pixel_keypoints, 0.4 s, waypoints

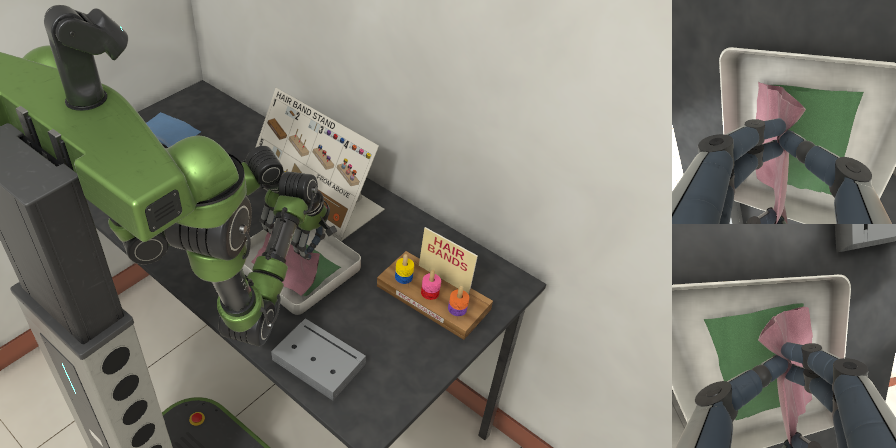R -75 74 1852, -15 82 56, -68 32 -66, 0, tips 0 -5 142, 12 6 145, -12 6 145. L -163 15 1914, -15 82 55, 68 -32 66, 0, tips 0 5 142, 12 -7 145, -12 -7 144. Base. Camera 2214, 0 -73 -69

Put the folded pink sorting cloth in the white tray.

R491486531484540526480543526t500511495i500490496m500490496 L459453530454507526449510525t500489495i500510496m500509496 B500500500
